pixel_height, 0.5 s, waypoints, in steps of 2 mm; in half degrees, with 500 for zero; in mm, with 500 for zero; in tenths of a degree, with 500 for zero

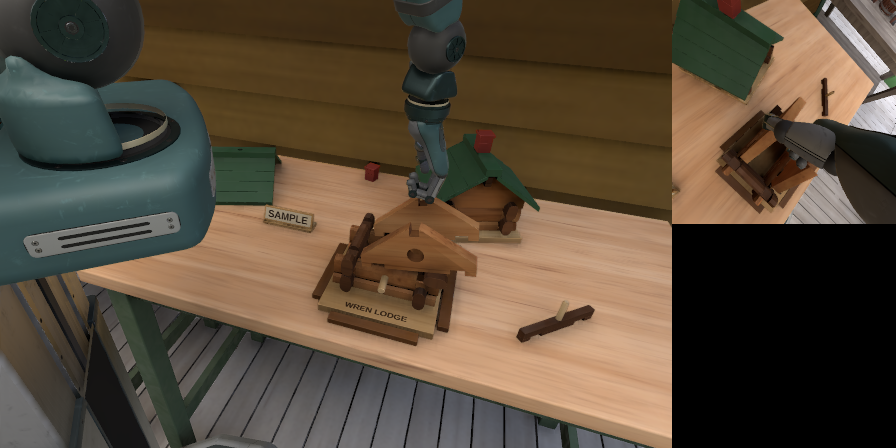R 109 349 617, -58 80 17, 77 60 -22, 0, tips 74 75 85, 22 57 85, 5 58 90. Base. Camera 1375, 1 57 82, 100 -2 0

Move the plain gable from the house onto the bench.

R392206491500501500501t500500500i500500500m500499500 B500500499
